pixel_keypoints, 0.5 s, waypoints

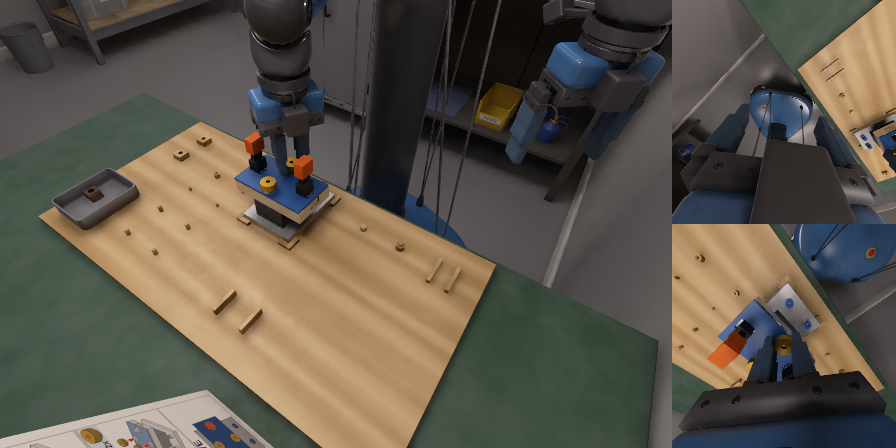R -71 -99 589, -2 67 74, 91 -29 29, 23. L 279 -97 468, -2 67 75, -100 6 -8, 94. Base. Camera 481, 2 -67 -74

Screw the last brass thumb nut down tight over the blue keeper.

R449302499450403518459411481 L769243499 B500500500
